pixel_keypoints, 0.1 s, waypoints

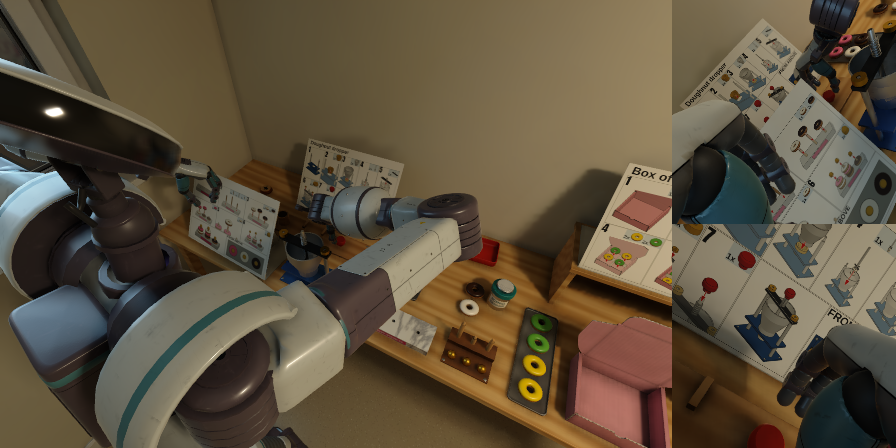R 15 34 1246, 5 71 70, 54 -61 58, 58, tips 21 19 153, 30 98 155, 5 97 154. L -423 -80 1068, 4 71 70, -90 33 -29, 28, tips 21 -34 153, 30 -82 155, 5 -82 155. Base. Camera 1775, -4 -71 -70

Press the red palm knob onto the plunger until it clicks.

R502477500496523497509502503t500500500i500498500m500501500 L356415500359466499377457501t500499500i500500500m500500500 B499500500
